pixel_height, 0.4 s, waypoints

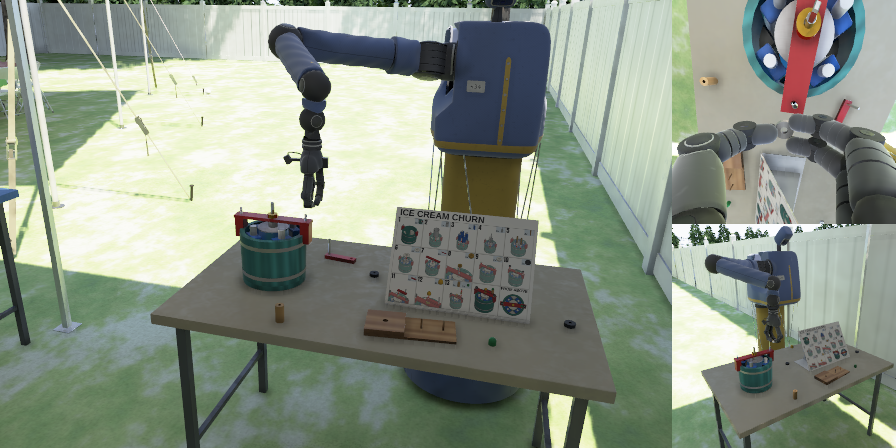R -68 550 1649, -1 100 -1, 19 1 98, 11, tips 0 -19 158, 15 15 160, -15 14 160. Base. Camera 822, 0 35 94, 100 -1 0

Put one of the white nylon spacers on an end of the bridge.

R311207255502500499489t500503499i500498498m500498499 B500500500
